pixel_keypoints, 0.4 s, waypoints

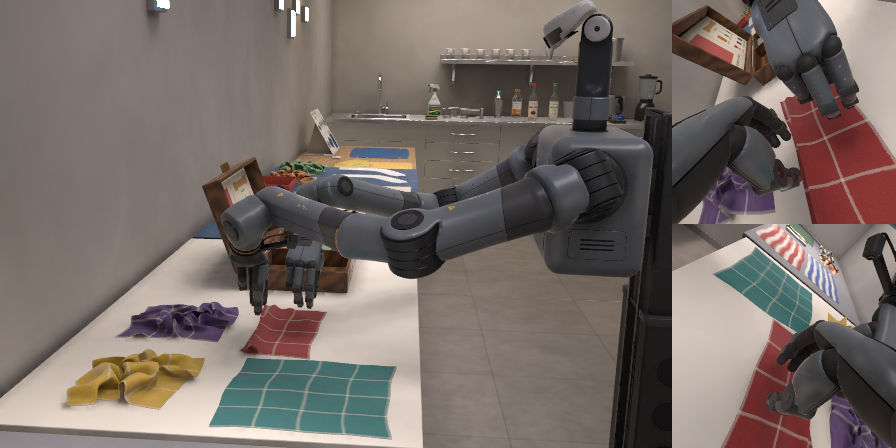R -56 152 1625, -2 98 21, -24 20 -95, 40, tips 17 19 123, 26 75 125, 6 76 125, -13 40 66. L -158 160 1574, 0 98 22, 6 22 -97, 40, tips 17 -20 123, 26 -75 124, 6 -76 124, -13 -40 66. Base. Camera 1415, 1 -98 -21

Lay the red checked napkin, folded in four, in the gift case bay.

R469546484470623487465639482t500498500i500501500m500501500r500500501 L423544522420635520426619523t500502500i500500500m500499501r500500500 B500500500
